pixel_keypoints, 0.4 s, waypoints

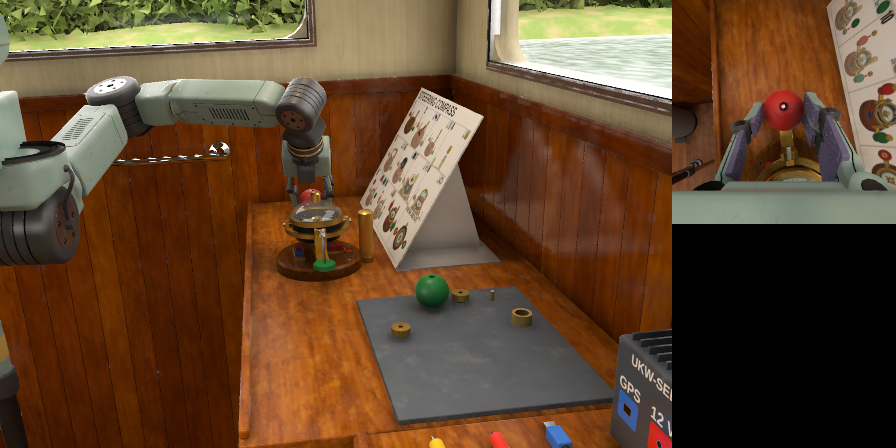R -48 -51 1266, 4 58 81, 100 -3 -2, 49. Base. Camera 1266, -4 -95 -32

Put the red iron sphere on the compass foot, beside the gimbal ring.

R470406503459468503490466503 B500500500
